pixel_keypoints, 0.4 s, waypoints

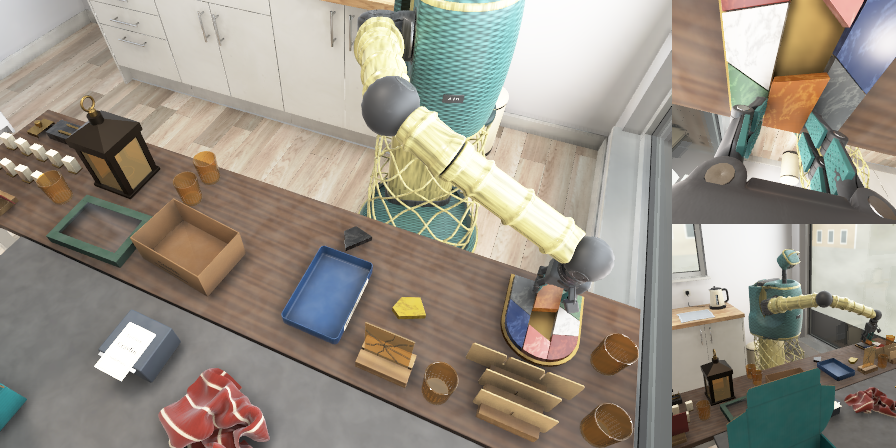R 520 150 1068, 16 36 92, -89 -34 29, 53. Base. Camera 1002, -2 -62 -78

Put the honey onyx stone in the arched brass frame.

R730575506728602506700586504 B500500500
